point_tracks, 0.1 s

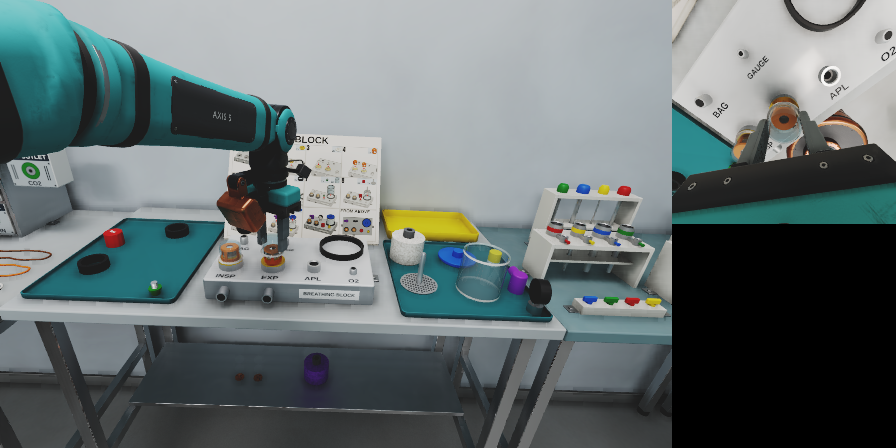R -130 35 695, -4 91 41, 87 24 -44, 42. Camera 436, 4 -91 -41
0: (269.2, 183.9, 0.646)
1: (259.5, 236.5, 0.709)
2: (283.5, 244.4, 0.682)

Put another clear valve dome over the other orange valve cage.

0: (269.3, 193.7, 0.653)
1: (260.1, 245.0, 0.716)
2: (283.0, 252.9, 0.690)
